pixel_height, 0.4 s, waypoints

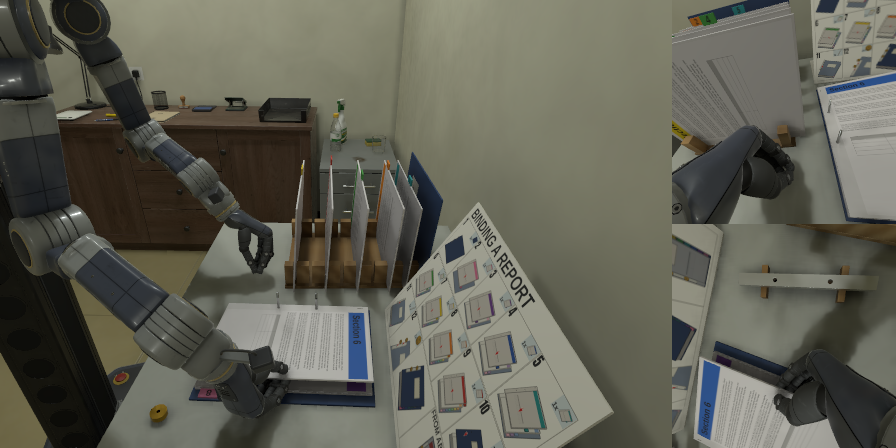R -84 522 442, 45 45 77, -2 87 -49, 0, tips 16 41 123, 21 58 125, 5 55 125, -12 54 122, -28 55 109. L -174 511 730, 4 92 -39, -93 -10 -34, 0, tips 15 -42 124, 22 -51 126, 4 -49 125, -12 -51 122, -28 -53 109. Base. Camera 561, 0 48 88, 100 -1 0

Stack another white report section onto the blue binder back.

R280374039500501500507t500497501i500503500m500506500r500505500l500502500 L256267050500500500501t501497500i500502499m500500500r500500500l500500500 B500500500
